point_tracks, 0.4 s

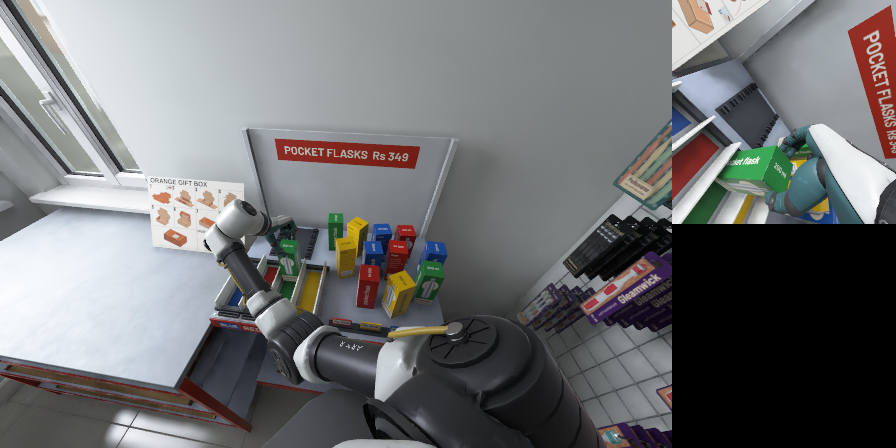R -157 66 716, 36 74 57, 12 -64 76, 58, tips 15 10 124, 24 83 125, 6 83 126, -10 40 66, -22 39 60. Base. Head -40 40. Camera 674, 0 -76 -65
0: (265.9, 215.2, 0.647)
1: (282.2, 252.8, 0.686)
2: (289.3, 235.4, 0.745)
3: (0.015, 0.010, 0.124)
4: (0.024, 0.083, 0.125)
5: (0.006, 0.083, 0.126)
6: (-0.010, 0.040, 0.066)
7: (-0.022, 0.039, 0.060)
base: (0.000, 0.000, 0.000)
head: (-0.697, 0.701)

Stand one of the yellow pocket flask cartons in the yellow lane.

0: (267.5, 205.4, 0.633)
1: (291.5, 240.6, 0.681)
2: (288.0, 222.2, 0.747)
3: (0.015, 0.004, 0.124)
4: (0.024, 0.089, 0.125)
5: (0.006, 0.089, 0.126)
6: (-0.010, 0.040, 0.065)
7: (-0.021, 0.039, 0.060)
head: (-0.695, 0.701)
